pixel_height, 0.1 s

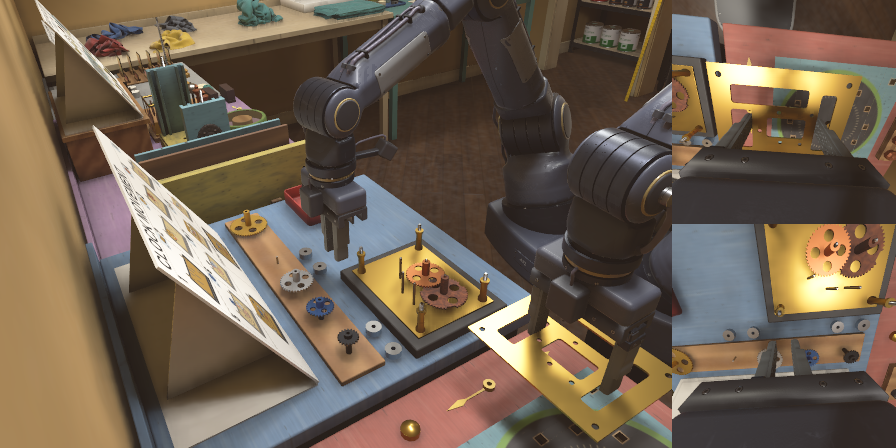R -24 462 635, 0 100 1, 50 1 -87, 20. L 241 449 400, 0 100 0, 50 0 -87, 88. Base. Camera 553, -3 55 83, 100 5 0

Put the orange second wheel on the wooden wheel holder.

R375246091500500500500 L571350106500500500490 B500500500
